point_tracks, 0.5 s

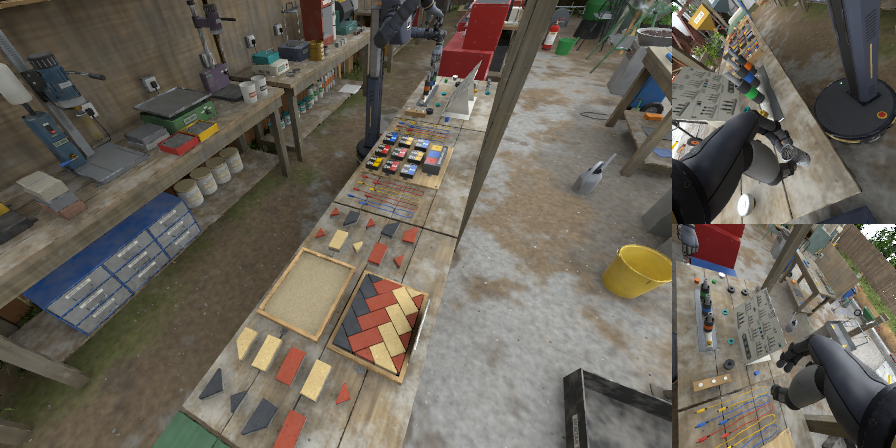R 548 -1101 1606, 5 69 72, 94 -28 20, 27, tips 15 26 124, 23 68 126, 7 68 125, -10 40 66, -21 39 59. L 854 -1410 2462, 6 69 72, 43 -67 61, 20, tips 14 -27 125, 24 -63 126, 6 -60 125, -10 -40 59, -21 -40 54. Base. Camera 959, -5 -69 -72
0: (434.8, 4.8, 1.519)
1: (426.9, 31.6, 1.601)
2: (434.1, 30.4, 1.610)
3: (0.015, 0.026, 0.124)
4: (0.023, 0.068, 0.126)
5: (0.007, 0.068, 0.125)
6: (-0.010, 0.040, 0.066)
7: (-0.021, 0.039, 0.059)
10: (434.9, 47.0, 2.375)
11: (432.6, 61.9, 2.474)
12: (431.7, 63.4, 2.450)
13: (0.014, -0.027, 0.125)
14: (0.024, -0.063, 0.126)
15: (0.006, -0.060, 0.125)
16: (-0.010, -0.040, 0.059)
17: (-0.021, -0.040, 0.054)
base: (0.000, 0.000, 0.000)

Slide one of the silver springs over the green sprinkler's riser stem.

0: (434.9, 4.9, 1.519)
1: (426.9, 31.7, 1.601)
2: (434.1, 30.5, 1.610)
6: (-0.010, 0.040, 0.065)
10: (438.4, 36.9, 2.256)
11: (435.5, 53.2, 2.350)
12: (435.0, 54.1, 2.335)
13: (0.016, -0.040, 0.121)
14: (0.023, -0.054, 0.124)
15: (0.006, -0.056, 0.124)
16: (-0.011, -0.042, 0.056)
17: (-0.021, -0.041, 0.051)
